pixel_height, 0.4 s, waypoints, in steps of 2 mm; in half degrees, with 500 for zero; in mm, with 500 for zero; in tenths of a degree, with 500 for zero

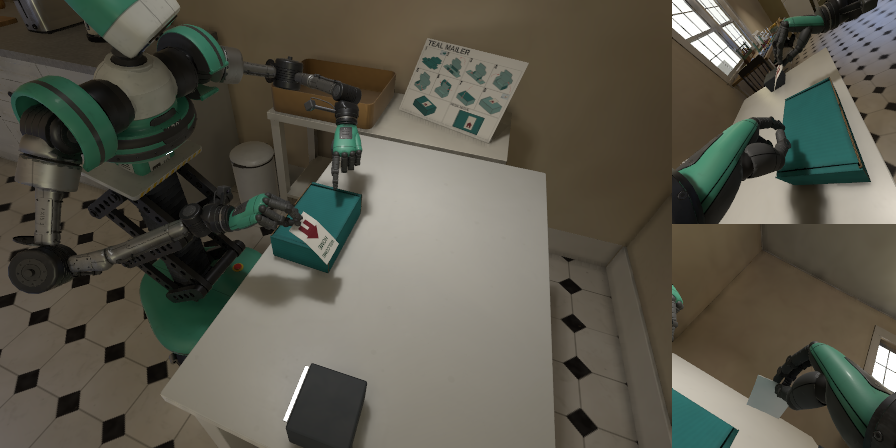R -88 544 580, 89 45 -7, 45 -89 -9, 0, tips 15 42 124, 24 53 125, 6 53 124, -10 42 56, -22 42 51. L 16 596 826, 0 99 -14, 1 14 99, 0, tips 33 -78 95, 28 -110 121, 5 -40 64, -10 -38 59, -22 -38 54. Base. Camera 1476, 0 69 72, 100 -1 0

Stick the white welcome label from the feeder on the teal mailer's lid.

R300198462502503500501t501509497i499495498m500495498r500500500l501499501 L339174440t501500500i500500500m500500500r500500500l500500500 B500500500
